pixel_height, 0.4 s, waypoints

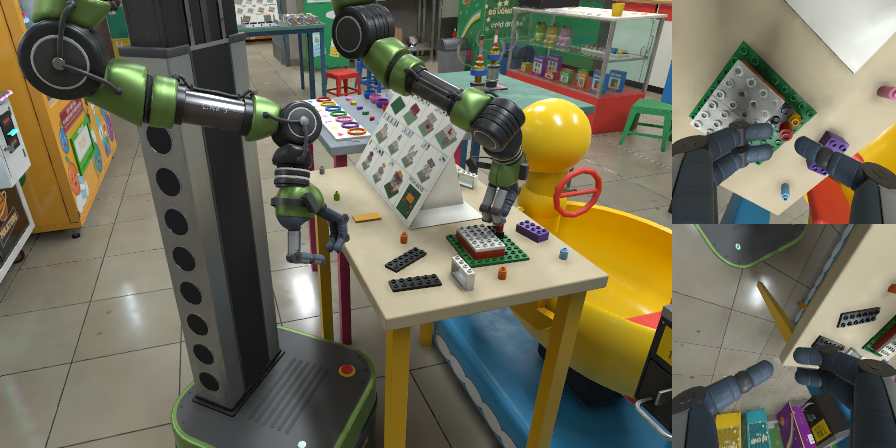R -27 457 751, 43 90 -4, 65 -27 71, 19, tips 0 -19 130, 12 17 131, -12 17 131. L 332 489 935, 0 100 0, 66 0 75, 20, tips 0 19 130, 12 -19 131, -12 -18 131. Base. Camera 542, -2 46 89, 100 3 0

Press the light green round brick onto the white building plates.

R329256084500500500499t500500500i500500500m500500500 L499217056500500500501t500501500i500500500m500500500 B500500500
